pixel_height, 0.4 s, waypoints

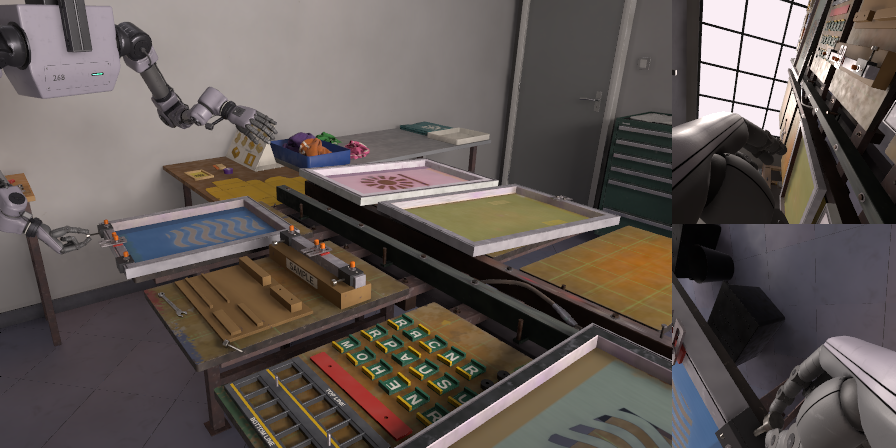R -814 656 1570, 84 -1 55, 23 91 -34, 3, tips 14 34 124, 21 59 125, 5 44 65, -12 42 57, -27 38 53. L -253 386 1773, 65 74 18, -52 26 81, 96, tips 15 12 123, 26 -105 124, 5 -106 125, -16 -106 122, -40 -102 103. Base. Camera 668, 0 36 93, 100 0 0

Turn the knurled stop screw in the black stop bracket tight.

R084235014578500551497t503512496i499487495m500501498r500501499l500501498 L261139282
